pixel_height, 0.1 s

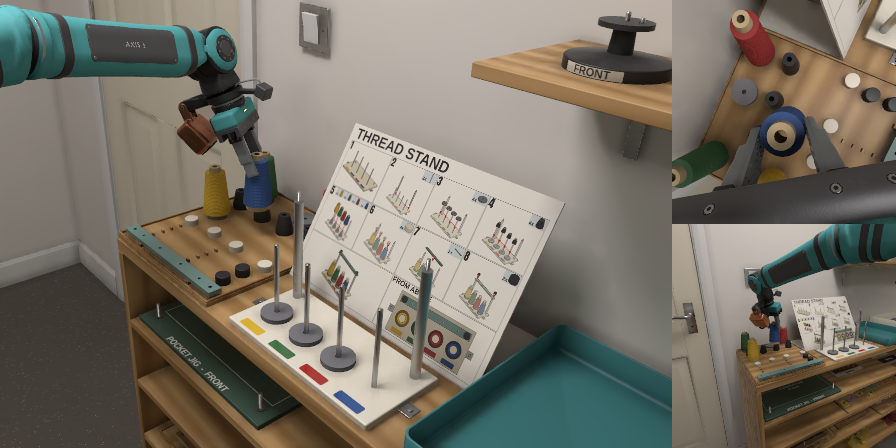R -135 491 1195, 38 92 -7, -19 0 -98, 44. Camera 648, 2 46 89, 100 -4 0

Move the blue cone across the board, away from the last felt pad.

R235186139500500500494
